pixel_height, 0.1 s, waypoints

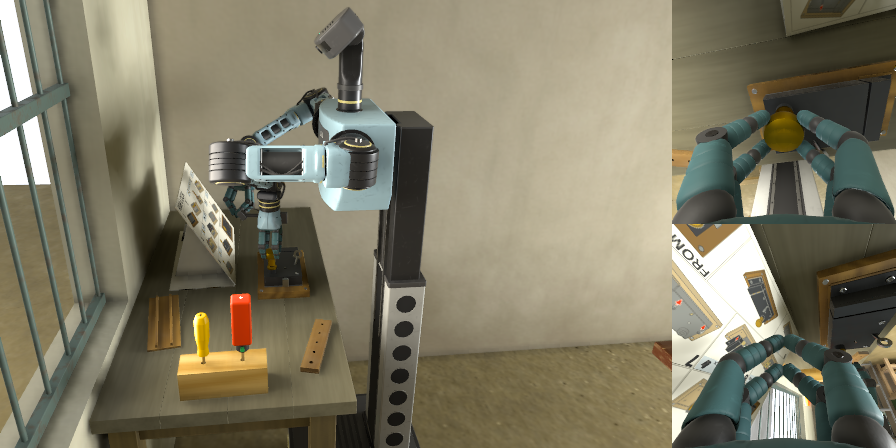R -299 670 1598, -8 82 -56, 99 0 -15, 0, tips 18 -6 131, 19 7 130, -19 5 130, -19 -8 131. L -171 706 1399, 1 100 0, 4 0 100, 27, tips 19 21 130, 19 -22 130, -19 -22 130, -19 21 131. Base. Camera 830, 1 40 92, 100 -2 0

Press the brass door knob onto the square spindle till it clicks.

R237212159500500500500t500502499i500497499m500496499r500503498 L270252120500500502483t499473486i500541475m500541474r500459475 B501500500
